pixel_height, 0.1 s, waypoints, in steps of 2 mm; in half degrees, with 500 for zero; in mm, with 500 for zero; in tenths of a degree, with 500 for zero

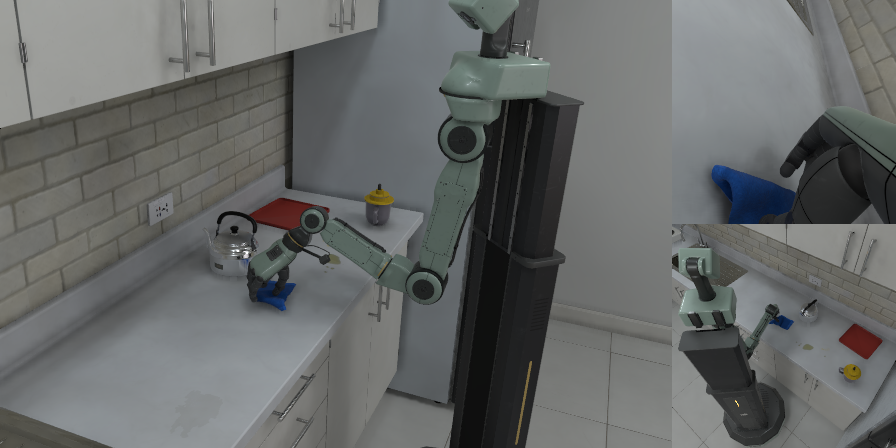R -169 900 1628, -19 94 29, -82 0 -57, 31, tips 19 19 148, 19 86 150, 8 52 89, -13 49 80. Base. Camera 1832, 1 39 92, 100 -4 0

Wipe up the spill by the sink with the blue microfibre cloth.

R263276493500500500504t501499500i500508500m500500500r500500500 B500500500
